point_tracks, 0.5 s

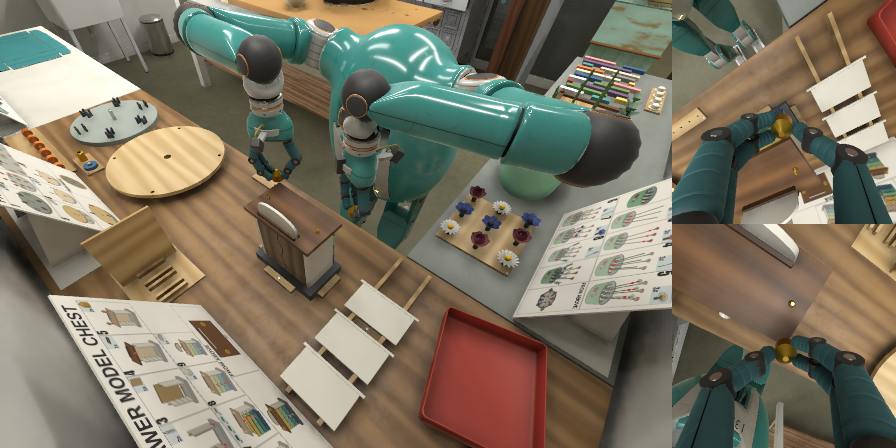R -130 -115 689, -2 66 75, -99 -11 8, 16, tips 0 -17 145, 12 16 147, -12 16 147. L 38 -32 629, -2 66 75, 26 73 -63, 16, tips 0 17 145, 12 -17 146, -12 -16 147. Base. Camera 668, 1 -65 -76
0: (268.7, 121.7, 0.599)
1: (284.3, 171.7, 0.687)
2: (268.3, 170.0, 0.690)
3: (0.000, -0.017, 0.145)
4: (0.012, 0.016, 0.147)
5: (-0.012, 0.016, 0.147)
10: (358.5, 159.0, 0.539)
11: (356.5, 213.6, 0.618)
12: (351.2, 201.1, 0.641)
13: (0.000, 0.017, 0.145)
14: (0.012, -0.017, 0.146)
15: (-0.012, -0.016, 0.147)
base: (0.000, 0.000, 0.000)

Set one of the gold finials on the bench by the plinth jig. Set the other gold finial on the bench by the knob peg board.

0: (283.5, 120.5, 0.650)
1: (290.9, 168.6, 0.734)
2: (286.8, 163.7, 0.746)
3: (0.000, -0.008, 0.142)
4: (0.012, 0.009, 0.144)
5: (-0.012, 0.009, 0.144)
10: (370.5, 193.6, 0.638)
11: (363.4, 234.1, 0.722)
12: (366.9, 227.6, 0.735)
13: (0.000, 0.008, 0.142)
14: (0.012, -0.011, 0.144)
15: (-0.012, -0.009, 0.144)
